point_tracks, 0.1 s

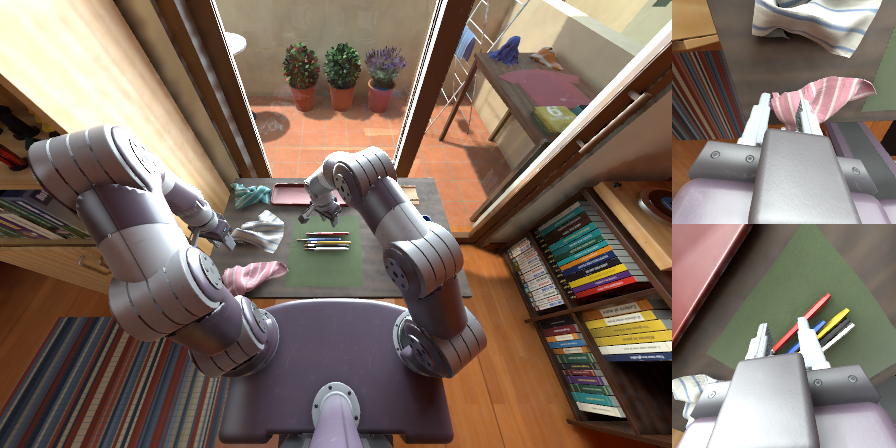R -23 -15 842, 13 44 89, 80 49 -36, 36. L -357 64 718, -1 53 85, 97 21 -12, 36. Base. Head 0 57. Camera 767, 0 -54 -84
0: (323.3, 202.4, 0.735)
1: (323.1, 215.5, 0.852)
2: (334.8, 222.6, 0.832)
10: (205.7, 223.1, 0.616)
11: (231.6, 245.0, 0.714)
12: (215.8, 241.2, 0.721)
base: (0.000, 0.000, 0.000)
head: (0.000, 1.001)

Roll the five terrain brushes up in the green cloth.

0: (326.2, 200.9, 0.734)
1: (323.8, 215.0, 0.849)
2: (336.9, 220.5, 0.834)
10: (213.5, 219.1, 0.624)
11: (237.7, 241.9, 0.721)
12: (222.8, 236.8, 0.731)
head: (-0.002, 1.001)
